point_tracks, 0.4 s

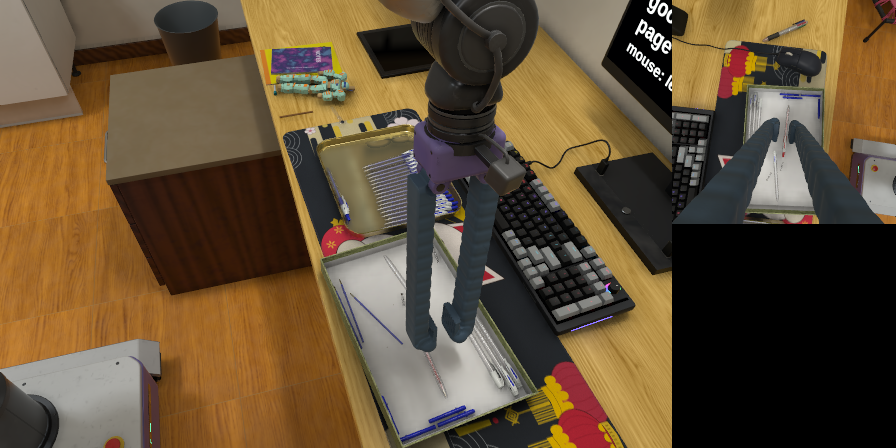R 142 139 703, 7 76 65, -96 23 -17, 20. Camera 725, -1 -63 -77
0: (445.0, 262.0, 0.626)
1: (452.2, 320.7, 0.706)
2: (424.9, 328.4, 0.700)

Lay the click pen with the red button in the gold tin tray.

0: (434.9, 284.6, 0.652)
1: (443.7, 338.3, 0.733)
2: (417.4, 346.2, 0.726)
